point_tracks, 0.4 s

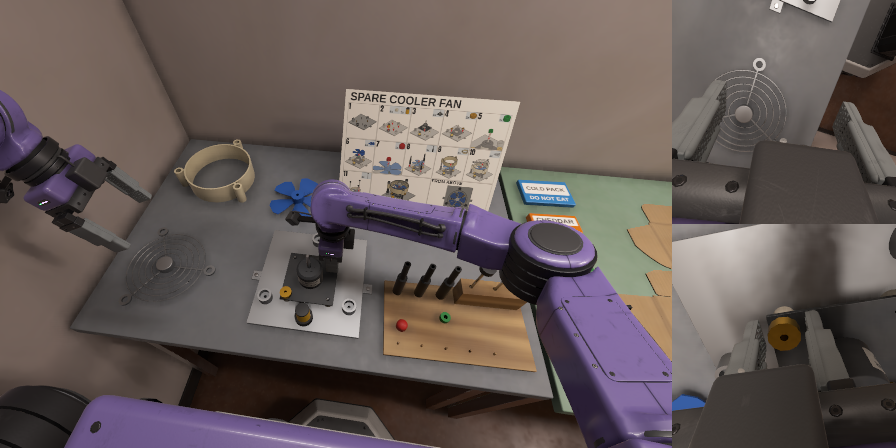R -6 85 730, 0 59 81, -12 80 -59, 36. L -348 -9 511, 38 54 75, 3 80 -59, 94. Base. Head 8 54. Camera 681, 0 -59 -81
0: (331.9, 230.0, 0.633)
1: (333.9, 248.5, 0.747)
2: (331.0, 268.9, 0.714)
10: (51.6, 169.7, 0.421)
11: (115.1, 246.4, 0.478)
12: (140.2, 192.4, 0.545)
base: (0.000, 0.000, 0.000)
head: (0.134, 0.942)

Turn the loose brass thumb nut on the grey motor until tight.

0: (332.0, 229.8, 0.633)
1: (337.5, 253.8, 0.738)
2: (327.4, 263.2, 0.723)
10: (51.6, 169.7, 0.421)
11: (115.1, 246.3, 0.478)
12: (140.1, 192.3, 0.545)
